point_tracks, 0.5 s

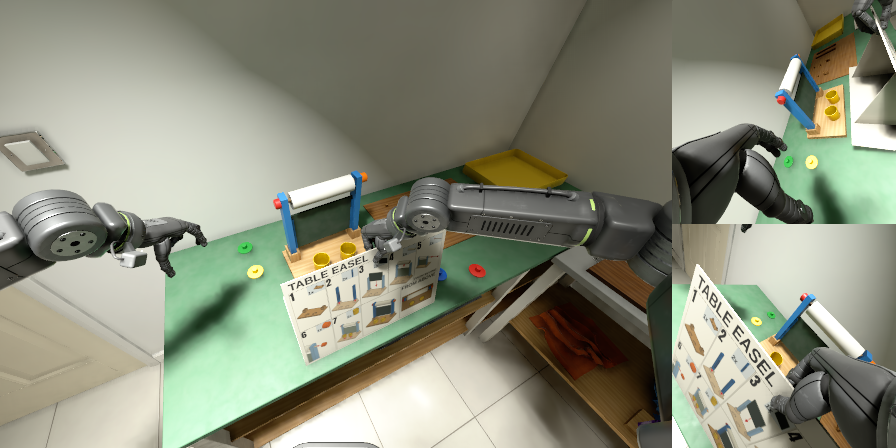R 85 75 568, 4 81 59, -65 -43 63, 0, tips 14 33 104, 17 45 106, 4 42 106, -10 38 102, -23 39 91. L -298 64 502, 0 70 71, -34 67 -66, 68, tips 13 1 105, 20 -80 106, 5 -80 105, -9 -34 55, -18 -33 50. Base. Head 0 45. Camera 732, 0 -71 -71
0: (375.9, 212.0, 0.497)
1: (376.2, 258.5, 0.562)
2: (369.6, 254.0, 0.574)
3: (0.014, 0.033, 0.104)
4: (0.017, 0.045, 0.106)
5: (0.004, 0.042, 0.106)
6: (-0.010, 0.038, 0.102)
7: (-0.023, 0.039, 0.091)
10: (154.8, 210.4, 0.417)
11: (168.0, 272.6, 0.473)
12: (200.7, 239.2, 0.531)
13: (0.013, 0.001, 0.105)
14: (0.020, -0.080, 0.106)
15: (0.005, -0.080, 0.105)
16: (-0.009, -0.034, 0.055)
17: (-0.018, -0.033, 0.050)
base: (0.000, 0.000, 0.000)
head: (0.001, 0.784)

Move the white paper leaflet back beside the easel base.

0: (358.2, 201.0, 0.557)
1: (364.6, 248.1, 0.604)
2: (358.8, 245.2, 0.619)
3: (0.013, 0.052, 0.095)
4: (0.017, 0.039, 0.104)
5: (0.004, 0.037, 0.103)
6: (-0.010, 0.037, 0.102)
7: (-0.022, 0.039, 0.091)
10: (154.6, 210.5, 0.417)
11: (167.8, 272.7, 0.473)
12: (200.6, 239.3, 0.532)
17: (-0.018, -0.033, 0.049)
head: (-0.001, 0.785)
